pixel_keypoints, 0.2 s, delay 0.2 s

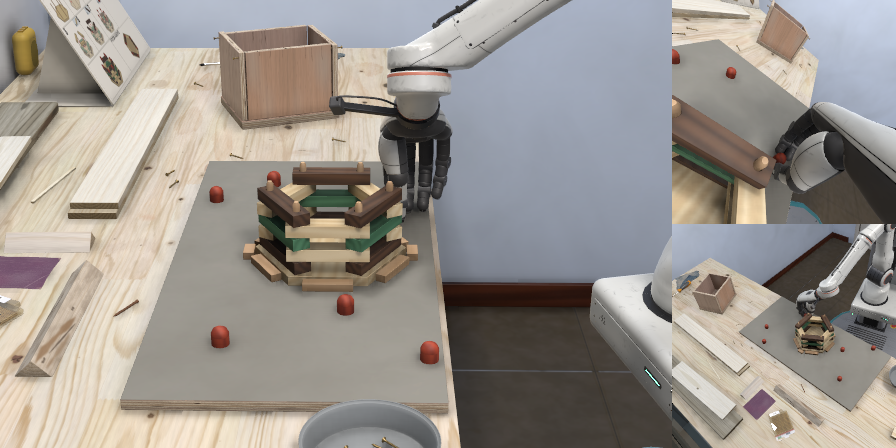R 97 -30 1750, 0 91 42, 3 -42 91, 15, tips 20 47 176, 30 84 178, 6 83 176, -18 79 173, -39 82 155. Base. Camera 736, -1 -91 -42

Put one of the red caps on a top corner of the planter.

R560314484559428488558422480t502504499i500495498m500501500r500500500l500500500 B500500500
